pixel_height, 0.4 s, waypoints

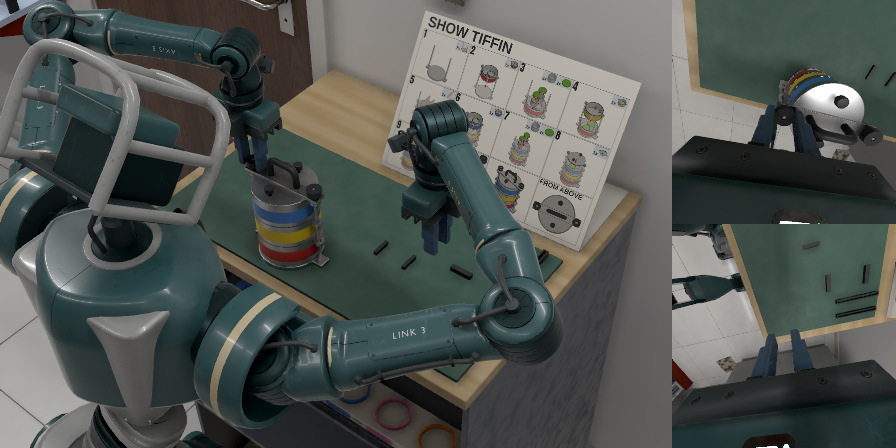R 92 979 1016, 0 100 0, 63 0 77, 20. L -196 1001 1251, 1 100 0, 81 0 -59, 26. Base. Camera 1177, -4 68 73, 100 6 0

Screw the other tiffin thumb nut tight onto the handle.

R436239198 L252160174500541500488 B500500500
